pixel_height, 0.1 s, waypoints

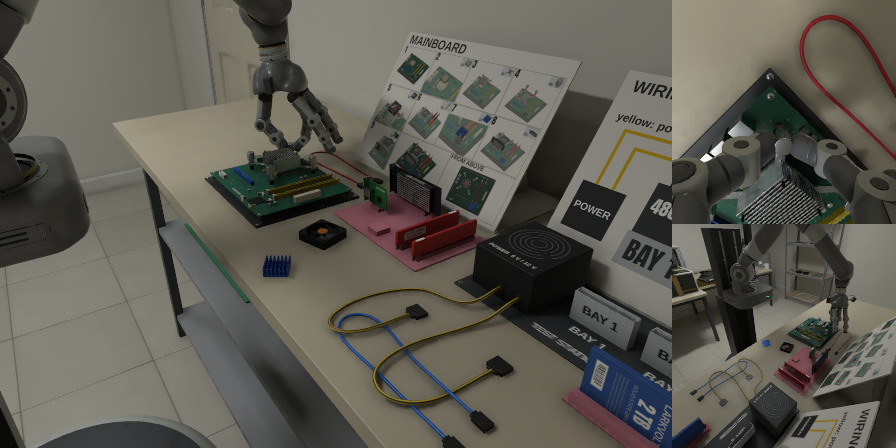R -108 375 1078, 11 99 -3, 96 -12 -24, 8, tips 0 -18 175, 30 98 176, 0 14 177, -30 97 176. Camera 434, -1 47 88, 100 2 0

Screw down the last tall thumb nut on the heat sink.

R290141060500523500492t500527486i500500500m500459474r500500500
